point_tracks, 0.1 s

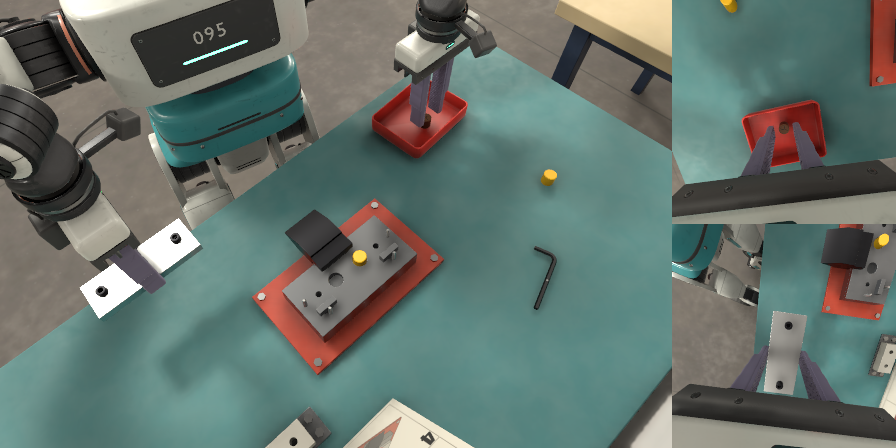R -253 53 611, 7 49 87, 66 63 -41, 56. L 156 -194 812, 6 50 87, -75 60 -29, 34. Base. Camera 655, -6 -50 -87
0: (92.0, 216.8, 0.507)
1: (125.5, 244.7, 0.626)
2: (154.0, 283.9, 0.595)
10: (433.9, 53.8, 0.708)
11: (414.6, 118.4, 0.804)
12: (436.3, 101.9, 0.819)
base: (0.000, 0.000, 0.000)

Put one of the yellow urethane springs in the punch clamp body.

0: (90.8, 215.5, 0.505)
1: (126.5, 246.1, 0.622)
2: (151.3, 280.2, 0.595)
10: (446.2, 44.3, 0.682)
11: (424.8, 112.3, 0.778)
12: (447.0, 95.4, 0.793)
